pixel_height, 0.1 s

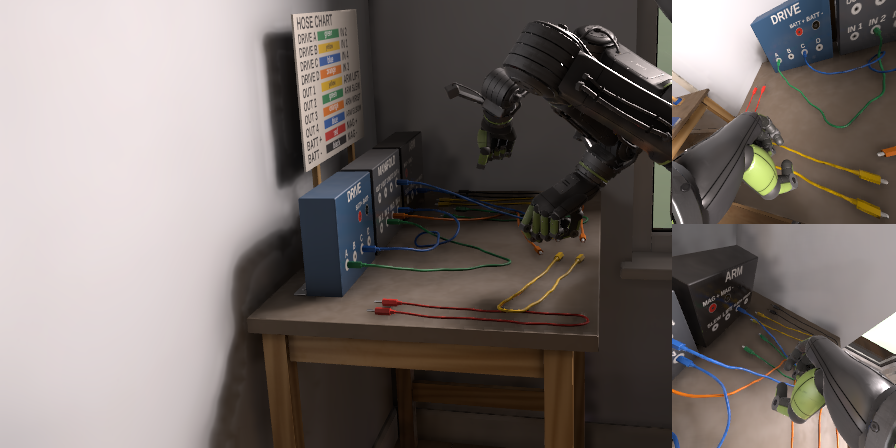R 295 364 1754, -22 97 7, 30 0 95, 10, tips 17 29 107, 18 65 108, 6 43 74, -10 40 66, -21 39 60. L 353 434 1397, -4 98 20, 98 0 19, 13, tips 18 -27 107, 18 -67 108, 7 -43 74, -10 -40 66, -21 -39 59. Base. Camera 504, -2 26 97, 100 7 0

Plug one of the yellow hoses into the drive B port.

R481168139500500500499t500500500i500500500m500500500r500500500l500500500 L550242063500527500501t500500500i500500500m500500499r500500500l501500500 B500500500
